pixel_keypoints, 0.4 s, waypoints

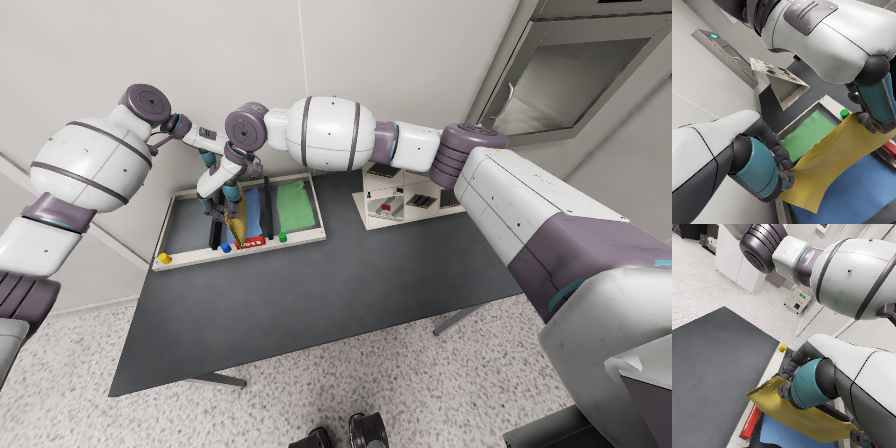R -283 -29 615, 1 62 78, -97 18 -13, 0, tips 24 64 150, 30 84 153, 6 72 154. L -326 -159 711, -3 49 87, -98 18 -13, 0, tips 23 -43 152, 30 -63 153, 6 -58 153. Base. Head -15 52. Camera 642, 0 -62 -78

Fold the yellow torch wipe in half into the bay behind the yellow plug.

R361430578384476567377478567t499505498i500498499m500495498 L366380565380423557386421557t500493498i500503499m500503498 B500500500
